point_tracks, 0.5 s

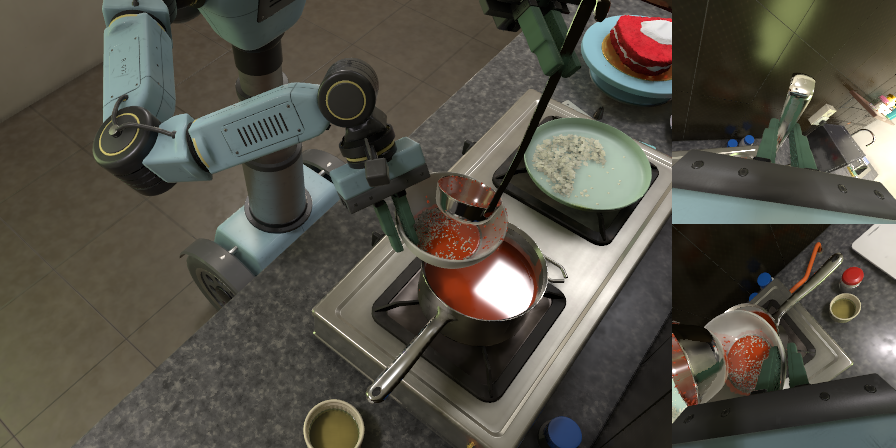R 89 19 791, 36 84 41, -90 43 -10, 11. L 235 -170 627, 23 91 -34, -87 4 -49, 16. Camera 939, -1 -59 -81
0: (372.4, 157.1, 0.742)
1: (412.7, 232.3, 0.792)
2: (391.7, 242.4, 0.789)
10: (519.9, -26.7, 0.668)
11: (546.4, 59.6, 0.618)
12: (570.2, 62.8, 0.636)

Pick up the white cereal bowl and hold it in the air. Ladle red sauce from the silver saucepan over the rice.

0: (332.3, 155.1, 0.743)
1: (372.1, 231.8, 0.792)
2: (358.4, 238.4, 0.790)
10: (508.0, -23.6, 0.657)
11: (540.8, 63.0, 0.609)
12: (559.1, 60.6, 0.613)
